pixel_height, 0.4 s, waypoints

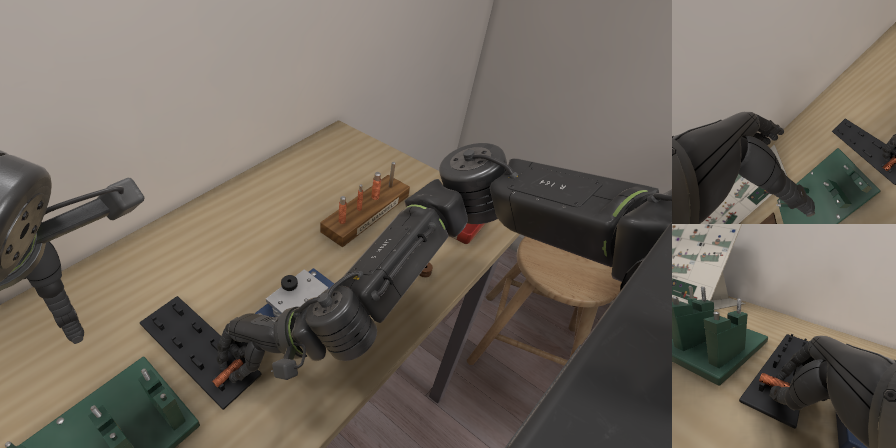R -139 596 321, -44 85 -28, -74 -18 65, 2, tips 12 28 104, 14 49 105, 5 37 59, -9 34 53, -18 33 47. L -242 323 242, 0 100 0, 70 0 -72, 81, tips 13 10 103, 18 -89 104, 3 -90 105, -11 -90 102, -24 -88 86. Camera 620, 1 69 72, 100 -2 0

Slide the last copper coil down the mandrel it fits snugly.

R229336078500500499498t500505498i501495499m500500499r500500499l500500499 L051294298
